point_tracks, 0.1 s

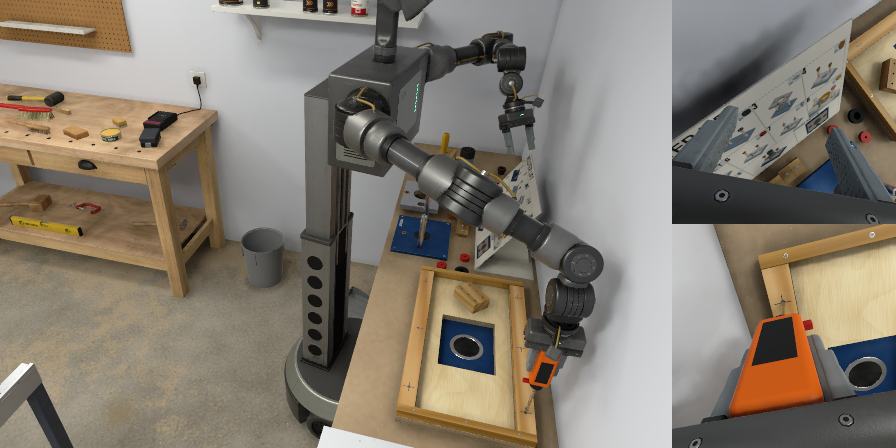R 454 315 1087, -1 82 58, -97 -15 19, 42. L 604 -245 1611, 21 97 12, -89 24 -39, 80. Base. Camera 1064, 2 -82 -56
0: (556.1, 328.1, 1.018)
1: (556.1, 368.9, 1.082)
2: (526.6, 363.2, 1.093)
10: (514.2, 111.0, 1.596)
11: (509.0, 150.6, 1.591)
12: (531.5, 145.0, 1.631)
base: (0.000, 0.000, 0.000)

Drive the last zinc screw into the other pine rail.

0: (554.5, 335.5, 1.027)
1: (551.8, 374.4, 1.093)
2: (527.4, 369.4, 1.103)
10: (514.1, 111.3, 1.597)
11: (508.9, 150.9, 1.592)
12: (531.4, 145.2, 1.631)
